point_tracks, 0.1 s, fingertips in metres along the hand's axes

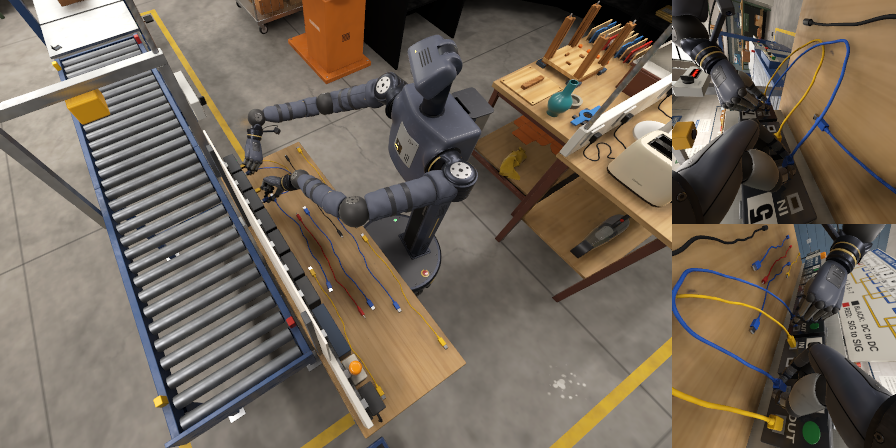R -372 -231 1443, -50 64 59, 39 77 -51, 2, tips 15 35 124, 16 59 126, 7 44 64, -10 43 57, -22 41 52. L -280 -108 1371, -55 68 49, 52 73 -44, 3, tips 15 -35 124, 15 -61 126, 7 -45 64, -10 -43 57, -22 -41 52. Base. Camera 1227, -2 -49 -87
0: (259.4, 148.3, 1.372)
1: (248.6, 167.8, 1.448)
2: (249.8, 171.3, 1.437)
3 thumb: (0.015, 0.035, 0.124)
4 index: (0.016, 0.059, 0.126)
5 middle: (0.007, 0.044, 0.064)
6 ring: (-0.010, 0.043, 0.057)
7 little: (-0.022, 0.041, 0.052)
10: (280.7, 175.0, 1.312)
11: (268.2, 198.8, 1.365)
12: (265.8, 194.9, 1.376)
13 thumb: (0.015, -0.035, 0.124)
14 index: (0.015, -0.061, 0.126)
15 middle: (0.007, -0.045, 0.064)
16 ring: (-0.010, -0.043, 0.057)
17 little: (-0.022, -0.041, 0.052)
base: (0.000, 0.000, 0.000)

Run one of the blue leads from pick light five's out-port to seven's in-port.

0: (258.8, 148.7, 1.371)
1: (248.0, 168.4, 1.447)
2: (249.2, 171.6, 1.437)
3 thumb: (0.016, 0.041, 0.122)
4 index: (0.017, 0.053, 0.123)
5 middle: (0.007, 0.045, 0.063)
6 ring: (-0.011, 0.043, 0.056)
7 little: (-0.021, 0.041, 0.052)
10: (280.0, 175.5, 1.311)
11: (267.4, 199.0, 1.365)
12: (265.4, 195.6, 1.374)
13 thumb: (0.016, -0.045, 0.122)
14 index: (0.017, -0.051, 0.124)
15 middle: (0.007, -0.045, 0.063)
16 ring: (-0.011, -0.042, 0.057)
17 little: (-0.021, -0.041, 0.052)
